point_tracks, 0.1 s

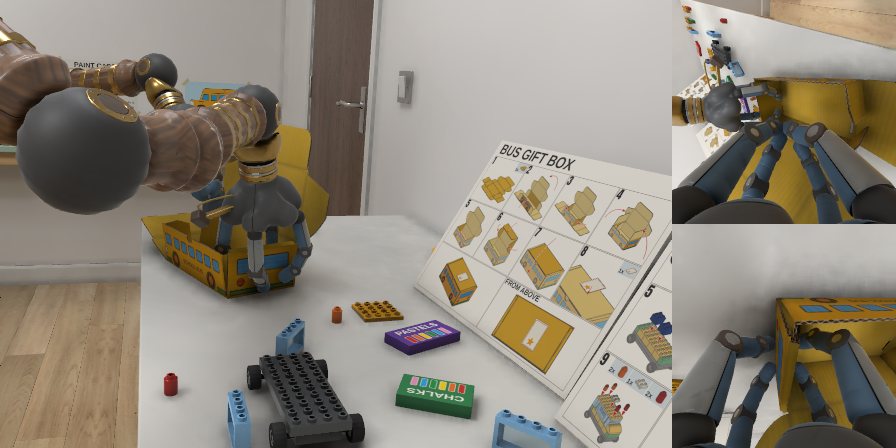R -116 81 1097, 2 87 50, 9 -50 86, 41, tips 0 -30 179, 35 0 179, 0 30 179, -29 0 178. L -239 -65 1188, 42 83 -38, -84 51 17, 0, tips 0 10 181, 11 -2 181, -3 -10 180, -34 0 179. Base. Camera 371, 6 -97 -23
0: (260.7, 208.6, 1.037)
1: (262.4, 281.5, 1.071)
2: (269.2, 261.3, 1.123)
3: (0.000, -0.030, 0.179)
4: (0.035, 0.000, 0.179)
5: (0.000, 0.030, 0.179)
6: (-0.029, 0.000, 0.178)
10: (182.4, 136.6, 1.234)
11: (199.7, 190.4, 1.190)
12: (208.5, 184.7, 1.187)
13: (0.000, 0.010, 0.181)
14: (0.011, -0.002, 0.181)
15: (-0.003, -0.010, 0.180)
16: (-0.034, 0.000, 0.179)
base: (0.000, 0.000, 0.000)

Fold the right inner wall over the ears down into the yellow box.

0: (264.3, 211.4, 1.031)
1: (262.0, 282.7, 1.071)
2: (269.3, 261.1, 1.121)
3: (0.000, -0.030, 0.178)
4: (0.035, -0.001, 0.178)
6: (-0.028, 0.001, 0.178)
10: (183.0, 138.2, 1.232)
11: (200.5, 192.2, 1.188)
12: (209.4, 186.5, 1.185)
13: (0.000, 0.006, 0.179)
14: (0.007, 0.000, 0.179)
15: (0.000, -0.007, 0.179)
16: (-0.028, 0.000, 0.179)
